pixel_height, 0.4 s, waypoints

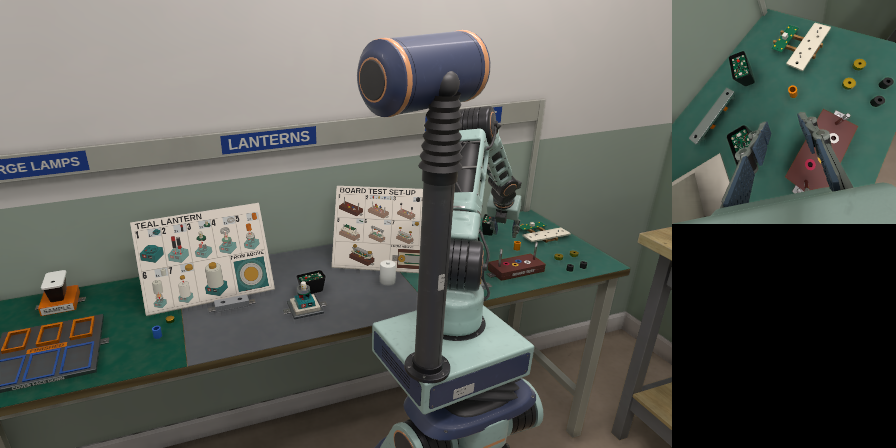R 558 787 1600, 26 82 51, 89 0 -46, 50. Base. Camera 907, -1 42 91, 100 2 0

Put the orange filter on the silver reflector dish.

R516232081501507499500 B500500500
